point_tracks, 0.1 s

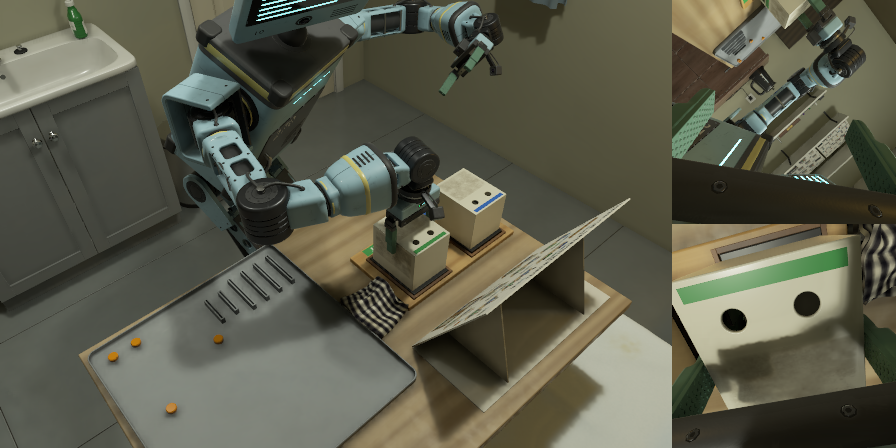R 165 24 1278, 4 72 70, -77 46 -43, 106. L 306 -370 1482, -51 74 -44, 35 -29 -89, 110. Base. Camera 1029, -4 -72 -69
0: (412.7, 192.6, 1.194)
1: (430.1, 220.5, 1.305)
2: (388.9, 247.6, 1.251)
10: (474.3, 49.3, 1.535)
11: (469.2, 64.1, 1.424)
12: (441.9, 90.3, 1.540)
base: (0.000, 0.000, 0.000)

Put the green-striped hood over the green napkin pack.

0: (412.6, 194.5, 1.198)
1: (428.0, 223.4, 1.306)
2: (390.9, 247.9, 1.257)
